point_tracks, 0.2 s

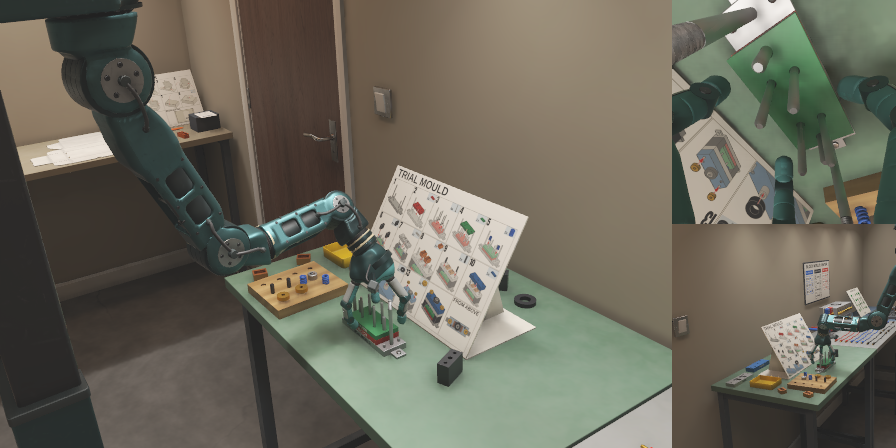R 87 187 1328, 13 89 44, -86 -12 50, 96, tips 0 -56 152, 49 28 152, -48 28 152. Base. Camera 746, -7 -92 -39
0: (370.0, 262.3, 1.276)
1: (400.7, 316.6, 1.299)
2: (352.1, 306.0, 1.357)
3: (0.000, -0.056, 0.152)
4: (0.049, 0.028, 0.152)
5: (-0.048, 0.028, 0.152)
base: (0.000, 0.000, 0.000)

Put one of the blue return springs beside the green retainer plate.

0: (369.1, 254.7, 1.270)
1: (400.2, 309.3, 1.293)
2: (351.3, 299.1, 1.351)
